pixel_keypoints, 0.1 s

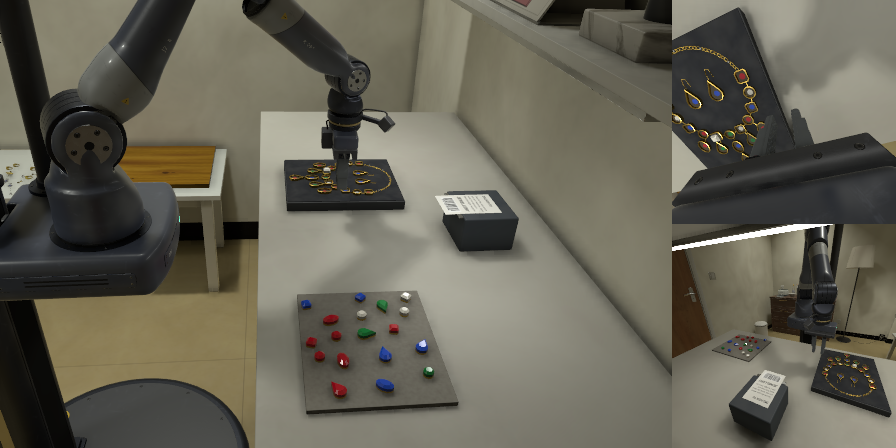R 12 -92 1182, -4 85 52, 6 53 -85, 24. Base. Camera 1428, 4 -86 -51

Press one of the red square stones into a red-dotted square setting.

R514370453511446456512461454 B500500500
